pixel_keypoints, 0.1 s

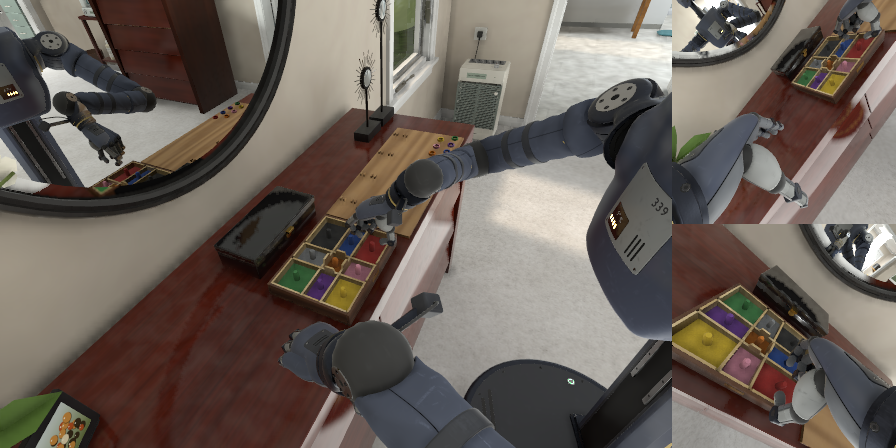R 82 40 872, 7 74 66, -88 -26 39, 26, tips 16 18 107, 16 74 108, 6 44 74, -10 40 66, -21 39 60. L -6 217 533, 9 76 65, 64 46 -62, 96, tips 15 12 123, 21 -106 124, 4 -106 125, -13 -107 122, -28 -104 102. Base. Camera 1461, -9 -75 -65

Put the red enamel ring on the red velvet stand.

R544445546552507544537501540t500502499i500498499m500500500r500500500l500500500 L486652500522770500471684500 B500500500
